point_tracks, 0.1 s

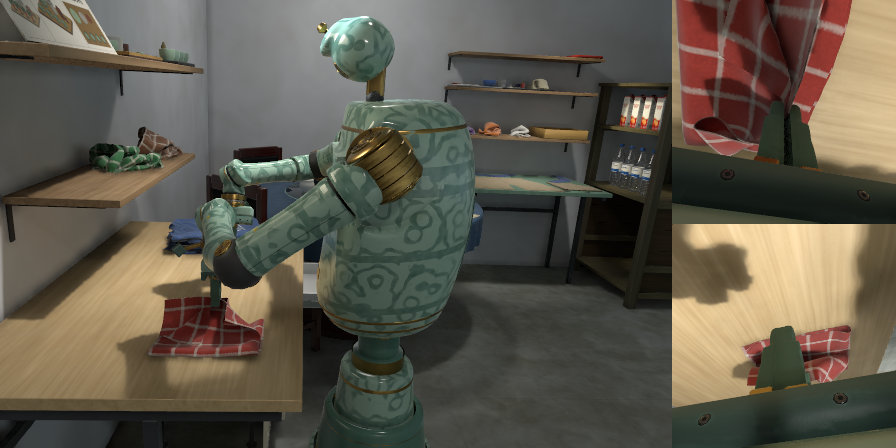R -295 71 1420, -5 99 -9, 100 6 4, 0. L -290 186 1235, -6 96 26, -3 -27 96, 3. Base. Camera 1397, 5 -96 -26
0: (232.1, 205.8, 1.431)
1: (225.4, 248.3, 1.420)
2: (232.6, 248.7, 1.420)
10: (214.7, 252.7, 1.203)
11: (216.0, 297.8, 1.246)
12: (214.1, 301.8, 1.223)
base: (0.000, 0.000, 0.000)

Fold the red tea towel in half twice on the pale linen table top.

0: (232.1, 205.8, 1.431)
1: (225.4, 248.3, 1.420)
2: (232.6, 248.7, 1.421)
10: (214.3, 253.2, 1.200)
11: (215.7, 298.1, 1.244)
12: (213.6, 302.5, 1.219)
base: (0.000, -0.002, 0.000)
